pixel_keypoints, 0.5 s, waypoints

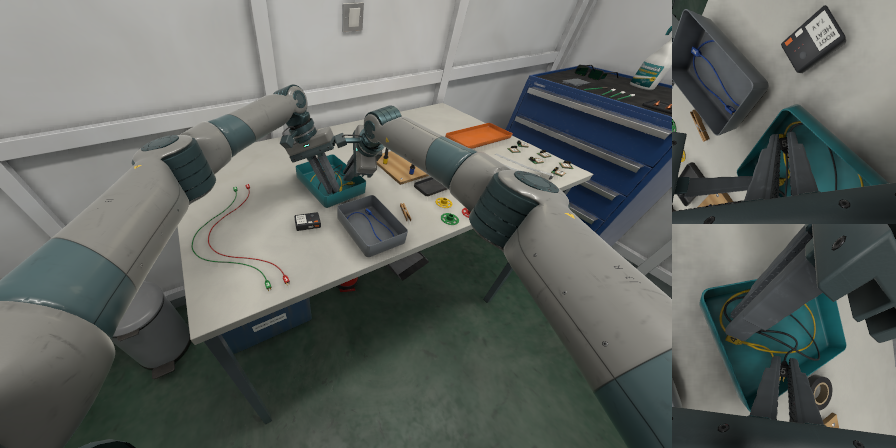R 37 -155 868, -27 27 92, -2 -96 27, 11. L -11 -108 826, 41 75 53, -89 19 42, 11. Camera 531, 0 -73 -68

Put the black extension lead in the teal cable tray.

R524403512511435512511426509 L477398512493451509498449515
